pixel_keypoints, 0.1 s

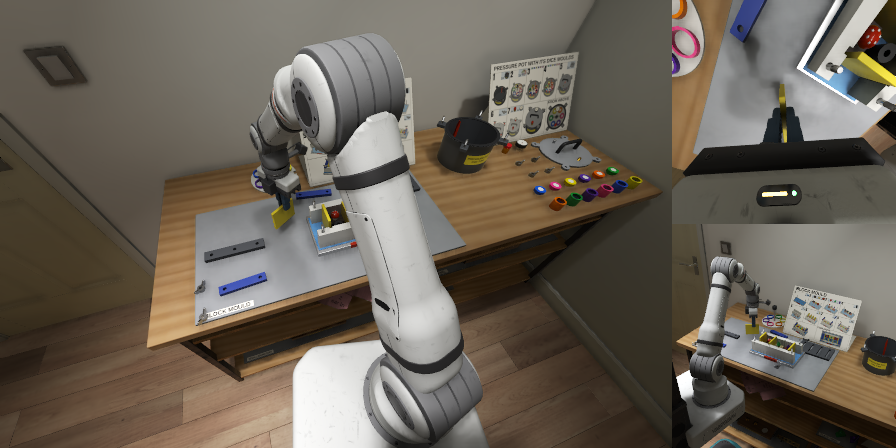R -149 -56 781, 0 64 77, 79 47 -39, 7. Base. Camera 678, 0 -63 -77

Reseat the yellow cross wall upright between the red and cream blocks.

R438400450444451454448456458 B500500500
